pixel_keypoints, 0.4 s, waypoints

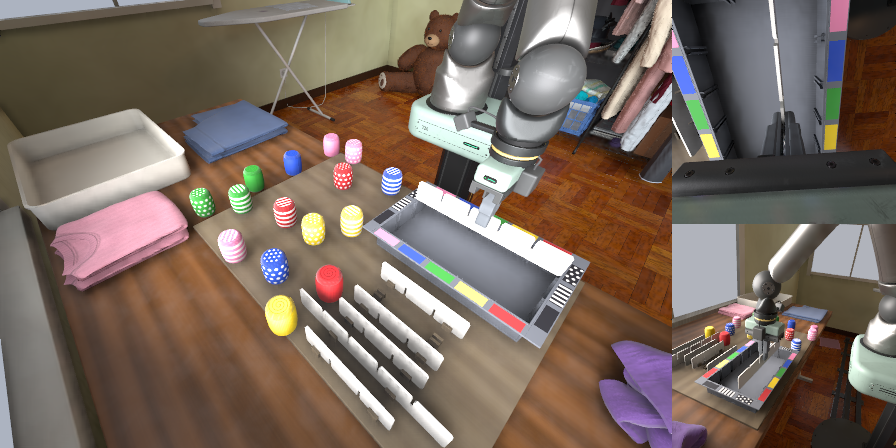R 256 -11 517, 1 73 68, 73 -47 49, 2. Camera 450, -1 -73 -69

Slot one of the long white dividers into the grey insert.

R667421542638509538644502533
